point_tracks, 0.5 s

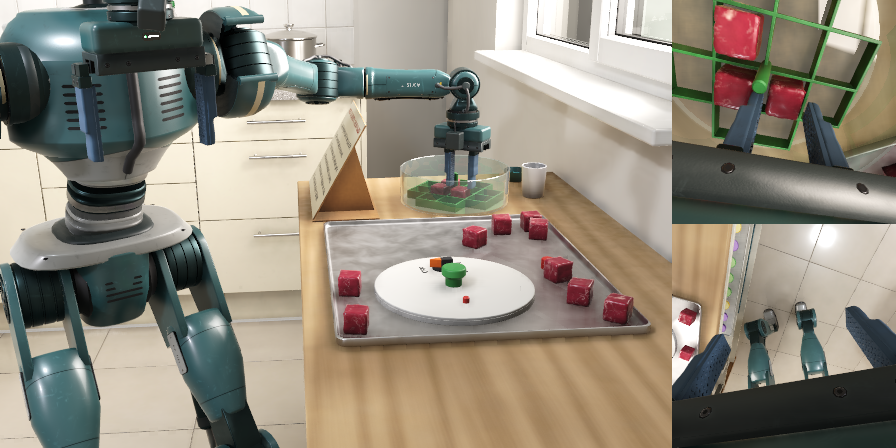R -189 -86 803, 2 95 31, -83 19 -52, 110. L 267 -91 1663, 2 95 31, 82 16 -55, 39. Base. Camera 492, -2 -95 -31
0: (140.2, 19.9, 0.766)
1: (209.5, 131.3, 0.837)
2: (89.5, 148.5, 0.769)
10: (461.4, 124.8, 1.626)
11: (472.5, 182.1, 1.647)
12: (447.4, 178.6, 1.679)
base: (0.000, 0.000, 0.000)

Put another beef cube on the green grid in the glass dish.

0: (140.1, 19.9, 0.766)
1: (209.4, 131.4, 0.837)
2: (89.3, 148.6, 0.769)
10: (466.2, 108.8, 1.530)
11: (480.3, 170.4, 1.546)
12: (449.6, 165.9, 1.588)
